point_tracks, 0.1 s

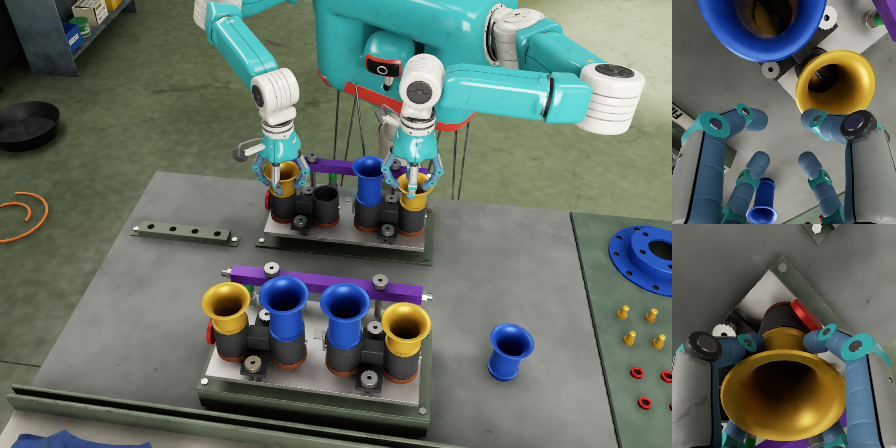R -111 -86 1212, 0 73 69, 14 -68 72, 44, tips 0 -28 121, 29 0 122, 0 29 122, -29 0 122. L 139 -76 1098, 0 72 69, 8 -69 72, 40, tips 0 27 123, 26 0 123, 0 -26 123, -27 0 123. Base. Camera 916, 0 -72 -69
0: (277.3, 132.6, 1.130)
1: (277.9, 191.1, 1.189)
2: (284.4, 171.6, 1.235)
3: (0.000, -0.028, 0.121)
4: (0.029, 0.000, 0.122)
5: (0.000, 0.029, 0.122)
6: (-0.029, 0.000, 0.122)
10: (415.6, 128.7, 1.015)
11: (409.3, 172.3, 1.120)
12: (409.6, 192.8, 1.077)
13: (0.000, 0.027, 0.123)
14: (0.026, 0.000, 0.123)
15: (0.000, -0.026, 0.123)
16: (-0.027, 0.000, 0.123)
base: (0.000, 0.000, 0.000)

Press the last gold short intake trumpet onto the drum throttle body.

0: (277.7, 139.2, 1.140)
1: (279.2, 194.4, 1.205)
2: (284.2, 179.1, 1.240)
3: (0.000, 0.006, 0.100)
4: (-0.018, 0.000, 0.085)
5: (0.000, -0.018, 0.085)
6: (0.018, 0.000, 0.085)
10: (415.0, 129.8, 1.014)
11: (408.8, 173.3, 1.119)
12: (409.1, 193.7, 1.076)
14: (0.027, 0.000, 0.122)
16: (-0.026, 0.000, 0.123)
